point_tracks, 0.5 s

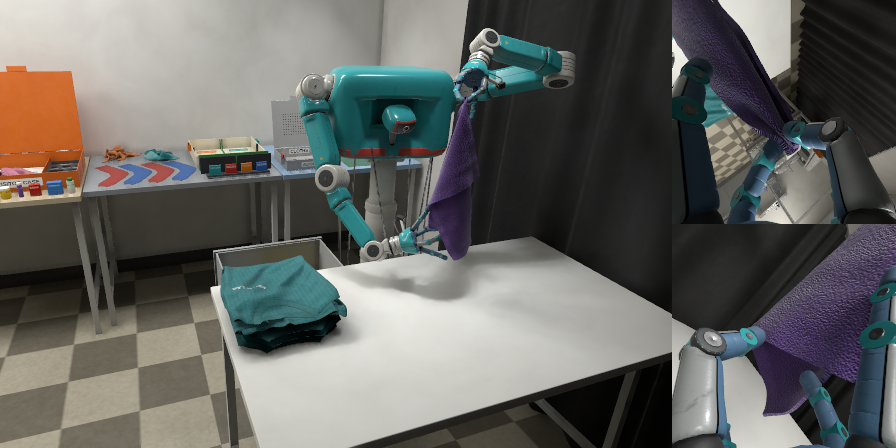R 326 27 1566, 92 -30 -24, -12 38 -92, 46, tips 0 -30 123, 90 0 114, 0 29 123, -92 0 112. L 367 -350 1397, -36 86 -35, 82 11 -55, 1, tips 0 8 120, 76 0 121, 0 -6 119, -76 0 122. Base. Camera 1615, 3 -92 -39
0: (401.7, 242.4, 1.595)
1: (437.1, 227.4, 1.596)
2: (438.6, 235.7, 1.536)
3: (0.000, -0.030, 0.123)
4: (0.090, 0.000, 0.114)
5: (0.000, 0.029, 0.123)
6: (-0.092, 0.000, 0.112)
10: (475.7, 67.0, 1.440)
11: (468.5, 98.9, 1.391)
12: (461.2, 99.1, 1.403)
13: (0.000, 0.008, 0.120)
14: (0.076, 0.000, 0.121)
15: (0.000, -0.006, 0.119)
16: (-0.076, 0.000, 0.122)
base: (0.000, 0.000, 0.000)

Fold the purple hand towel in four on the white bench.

0: (401.4, 238.4, 1.590)
1: (437.1, 223.6, 1.592)
2: (438.6, 231.7, 1.531)
4: (0.094, 0.000, 0.110)
5: (0.000, 0.030, 0.123)
6: (-0.096, 0.000, 0.108)
10: (475.7, 67.0, 1.440)
11: (468.2, 98.8, 1.392)
12: (461.4, 99.0, 1.403)
13: (0.000, -0.009, 0.108)
14: (0.075, 0.000, 0.122)
15: (0.000, 0.018, 0.100)
16: (-0.076, 0.000, 0.121)
